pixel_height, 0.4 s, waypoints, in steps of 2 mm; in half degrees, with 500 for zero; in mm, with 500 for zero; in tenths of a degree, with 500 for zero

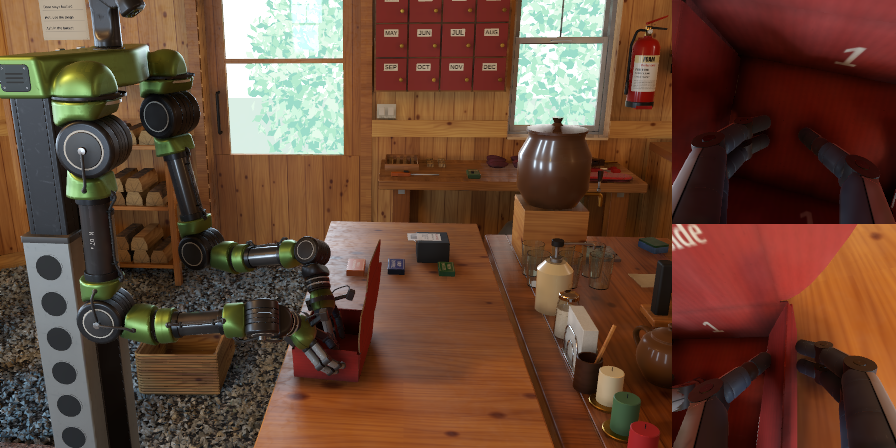R -4 783 1407, 70 71 4, -7 12 -99, 25, tips 0 -22 144, 12 21 145, -12 20 145. L -7 807 1563, 29 95 8, -7 11 -99, 30, tips 0 25 146, 12 -22 146, -12 -23 146. Base. Camera 1650, 0 30 95, 100 1 0

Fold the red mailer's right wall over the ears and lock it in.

R338363431493507498477t500510497i500492498m500492498 L335344413503500501521t500521504i500500499m500500500 B500500499
